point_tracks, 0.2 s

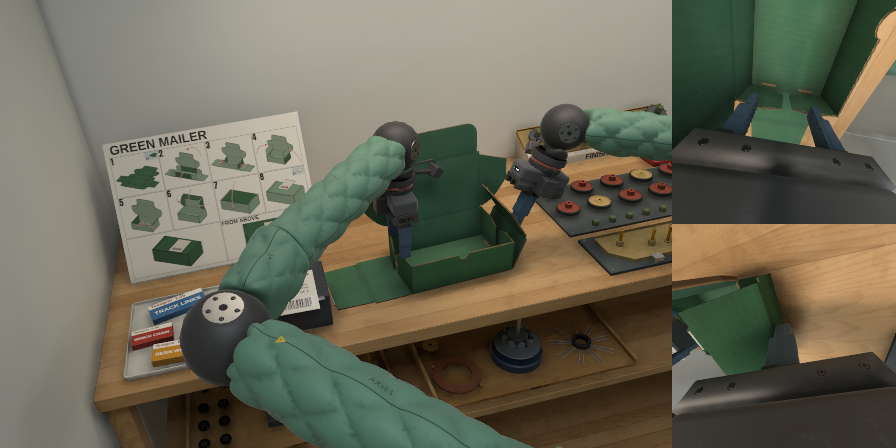R 369 -8 1243, -32 84 43, 92 16 36, 0. L 125 33 1203, 9 83 54, 21 52 -83, 70. Base. Camera 777, -10 -83 -55
0: (542.1, 167.2, 1.191)
1: (511.0, 218.2, 1.239)
2: (518.8, 219.7, 1.246)
10: (395.9, 187.2, 1.137)
11: (404.9, 252.1, 1.165)
12: (391.5, 227.7, 1.240)
base: (0.000, 0.000, 0.000)

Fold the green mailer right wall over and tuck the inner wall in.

0: (540.7, 169.7, 1.191)
1: (502.5, 217.8, 1.233)
2: (515.6, 221.7, 1.247)
10: (395.5, 194.6, 1.147)
11: (405.0, 259.3, 1.173)
12: (391.6, 234.6, 1.249)
base: (0.000, 0.000, -0.001)
